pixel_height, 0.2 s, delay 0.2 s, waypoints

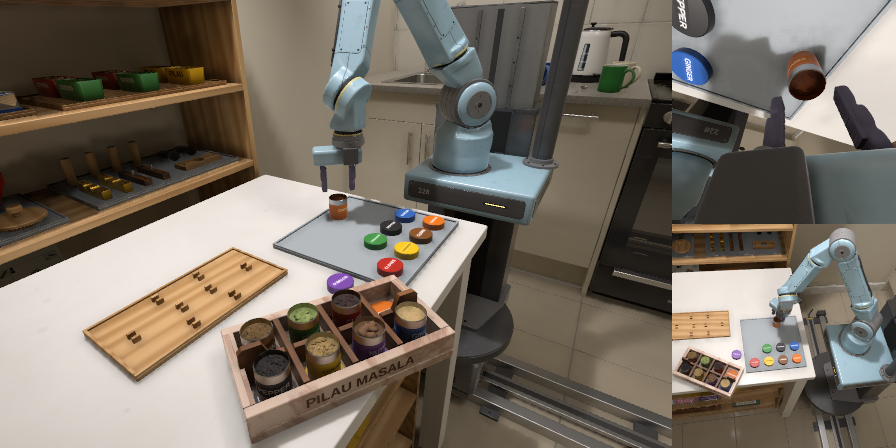R 19 313 800, 0 100 0, -100 0 -9, 50. Base. Camera 400, -2 46 89, 100 3 0

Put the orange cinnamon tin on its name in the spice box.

R348184084500500500500 B500501500
